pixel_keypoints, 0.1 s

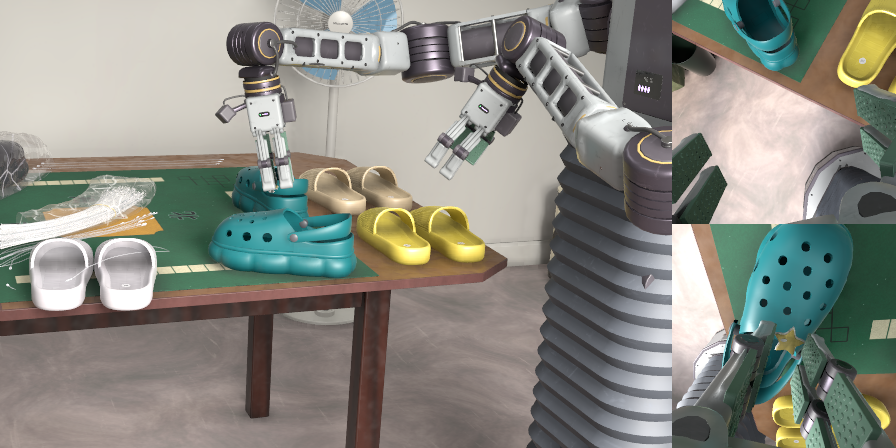R -102 -83 1808, 15 95 27, 2 -27 96, 26. L 184 -99 1680, -50 74 44, 42 -24 88, 112. Camera 585, 6 -96 -28

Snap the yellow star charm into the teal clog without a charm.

R427336500437439505439436492 L654320500
